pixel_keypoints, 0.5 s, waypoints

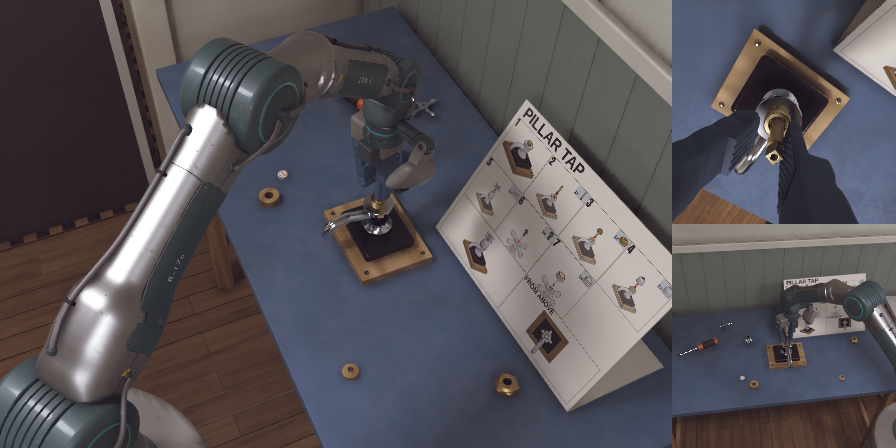R 79 -58 1403, 0 65 76, 65 57 -49, 24. Base. Camera 2000, -1 -64 -77

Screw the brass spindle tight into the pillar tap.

R547373500541443496548452504
